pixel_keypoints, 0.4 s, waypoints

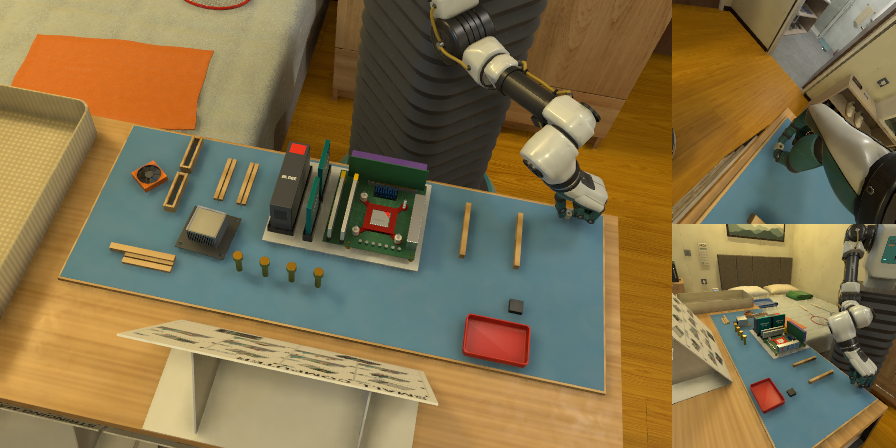R 447 -23 1346, -4 56 83, 100 -3 7, 2, tips 15 34 124, 16 59 126, 6 44 73, -9 40 65, -21 39 58. Base. Camera 1113, 5 -55 -83

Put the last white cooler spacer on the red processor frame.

R755417492729476492737475492t500503499i500497499m500500498r499501498l500500498 B500500500
